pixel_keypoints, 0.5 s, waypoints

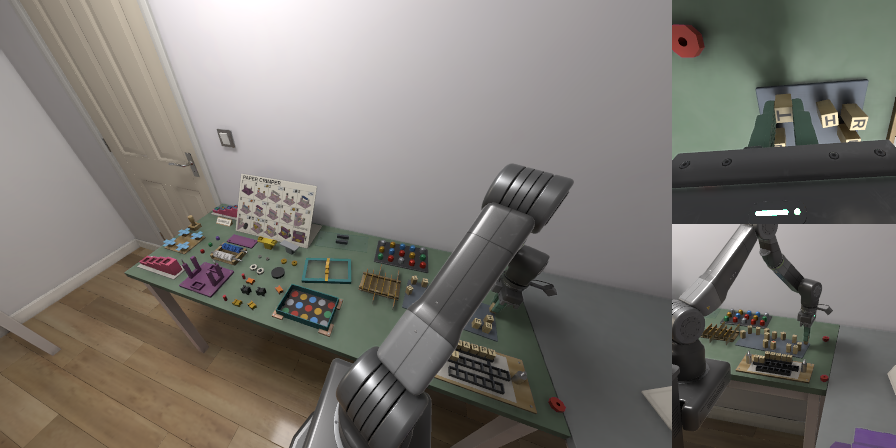R 558 287 782, 0 80 60, -40 55 -73, 17. Base. Camera 751, 0 -80 -60

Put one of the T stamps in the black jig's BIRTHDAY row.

R680584400661616403662623417 B500500500
